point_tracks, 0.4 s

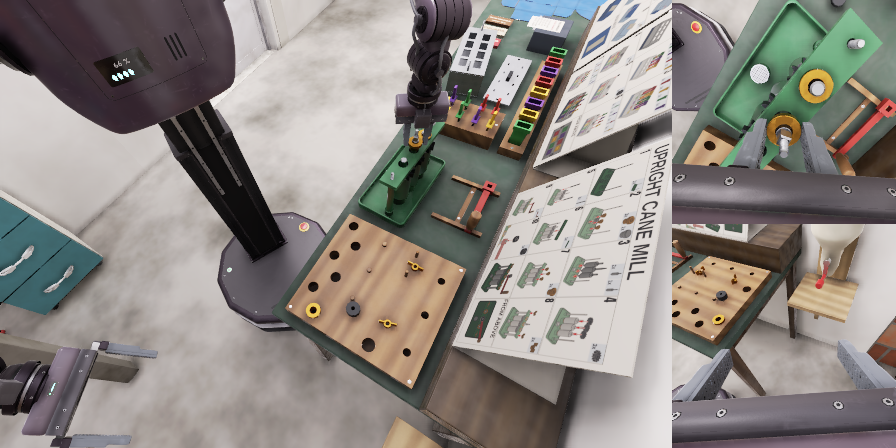R -320 274 517, 87 29 41, -5 86 -50, 110. L 196 -208 793, 9 50 86, 100 -2 -9, 35. Base. Camera 766, -9 -51 -86
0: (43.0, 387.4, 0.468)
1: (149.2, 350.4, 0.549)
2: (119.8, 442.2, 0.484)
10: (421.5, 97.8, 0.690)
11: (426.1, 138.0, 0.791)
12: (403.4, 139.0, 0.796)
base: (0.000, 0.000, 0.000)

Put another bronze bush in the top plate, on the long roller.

0: (43.0, 387.3, 0.468)
1: (149.2, 350.3, 0.549)
2: (119.8, 442.1, 0.484)
10: (420.5, 101.6, 0.698)
11: (423.0, 140.9, 0.800)
12: (405.0, 141.7, 0.804)
